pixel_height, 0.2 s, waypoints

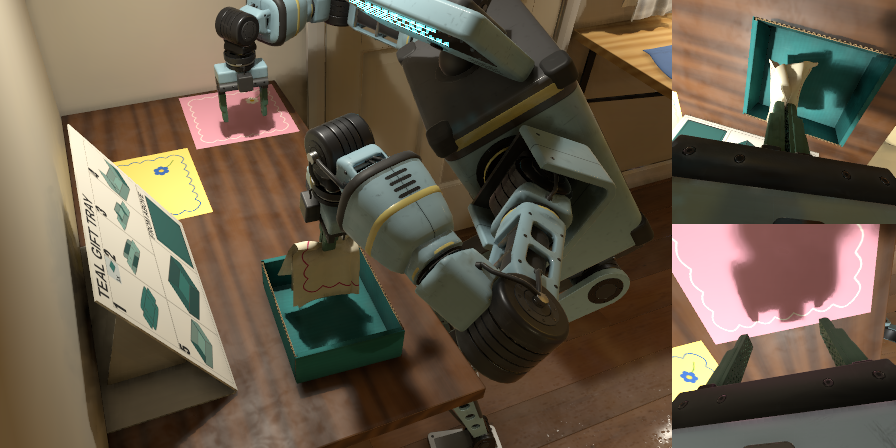R -198 761 1285, 0 100 0, 94 0 34, 81. L 0 655 728, -6 98 20, 32 21 -92, 2. Base. Camera 823, 1 65 76, 100 -2 0

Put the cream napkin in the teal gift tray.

R244112062500500500500 L327242166493500498499 B500500500
